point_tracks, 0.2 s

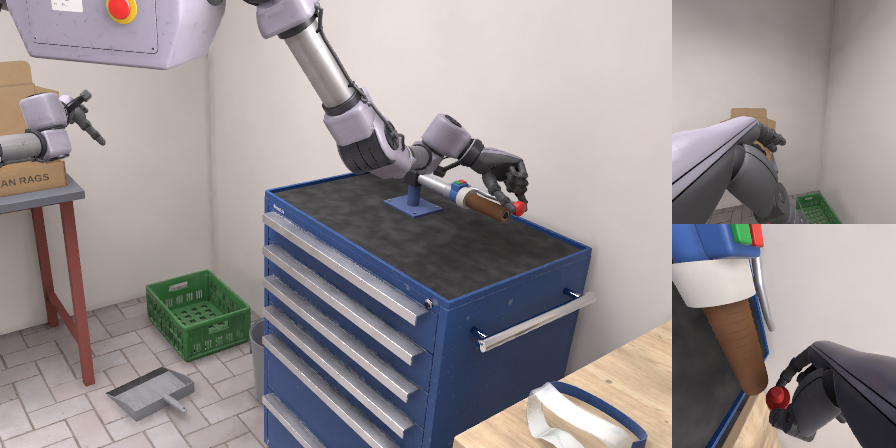R 391 -40 1426, 38 86 -35, 85 -18 50, 13, tips 14 28 124, 22 67 126, 5 45 63, -12 43 56, -28 41 51. L -575 -229 1551, 32 37 87, 59 64 -49, 96, tips 15 12 123, 26 -105 124, 5 -106 125, -16 -106 122, -40 -102 103. Base. Camera 638, 5 -91 -40
0: (490.8, 158.7, 1.468)
1: (511.3, 205.8, 1.418)
2: (522.3, 203.2, 1.434)
3: (0.014, 0.028, 0.124)
4: (0.022, 0.067, 0.126)
5: (0.005, 0.045, 0.063)
6: (-0.012, 0.043, 0.056)
7: (-0.028, 0.041, 0.051)
10: (53.8, 97.8, 1.446)
11: (99.6, 139.5, 1.522)
12: (79.5, 111.4, 1.579)
13: (0.015, 0.012, 0.123)
14: (0.026, -0.105, 0.124)
15: (0.005, -0.106, 0.125)
16: (-0.016, -0.106, 0.122)
17: (-0.040, -0.102, 0.103)
base: (0.000, 0.000, 0.000)

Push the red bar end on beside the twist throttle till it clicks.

0: (489.6, 163.6, 1.473)
1: (512.2, 210.0, 1.425)
2: (518.9, 208.4, 1.435)
3: (0.023, 0.066, 0.107)
4: (0.019, 0.030, 0.107)
